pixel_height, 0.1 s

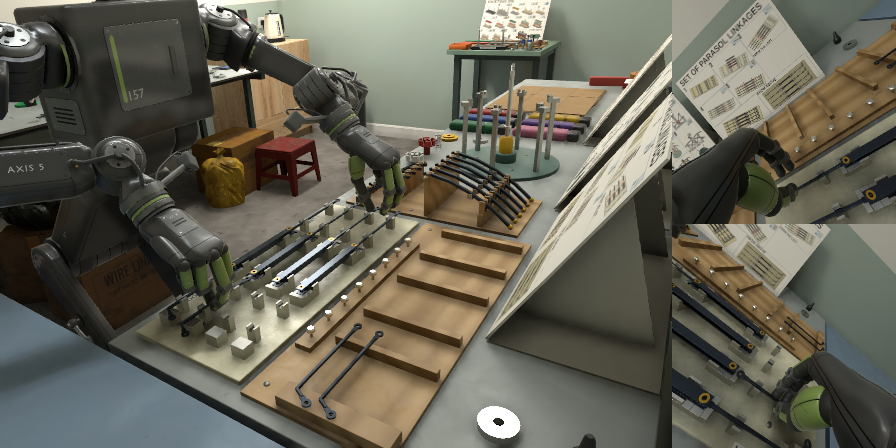R -197 393 608, 8 100 -4, 85 -9 -52, 0, tips 15 40 125, 24 54 125, 6 54 125, -10 42 56, -22 41 51. L 52 353 814, 7 100 -4, -85 8 51, 14, tips 15 -32 124, 24 -62 126, 6 -61 125, -10 -40 66, -21 -39 59. Base. Camera 420, -2 43 90, 100 6 0

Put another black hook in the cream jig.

R217295025t502514495i498494497m500493497r500500500l501499501 L377204067t500500500i501500500m500499500r500500500l500500500 B500500500
